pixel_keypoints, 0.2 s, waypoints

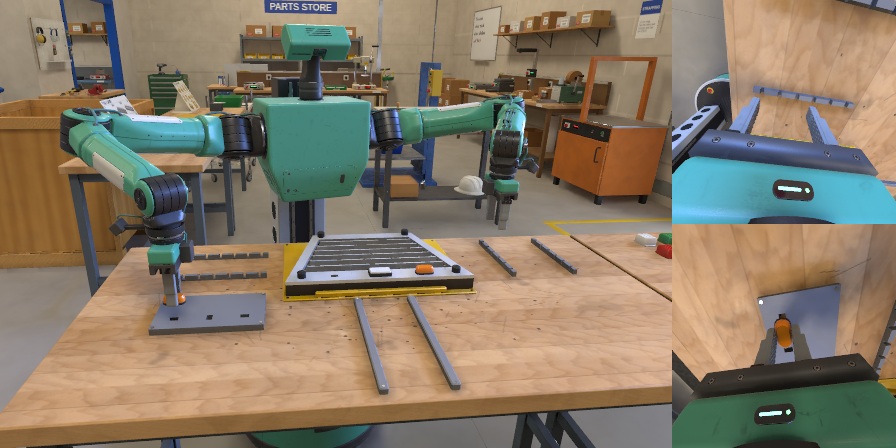R -320 142 916, -1 94 34, -12 -34 93, 23. L 438 -10 1272, -1 94 34, 10 34 -94, 70. Base. Camera 509, 1 -94 -34

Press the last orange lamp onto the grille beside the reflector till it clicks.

R348500504353590511355579498 L664429500665501500651485500 B500500500
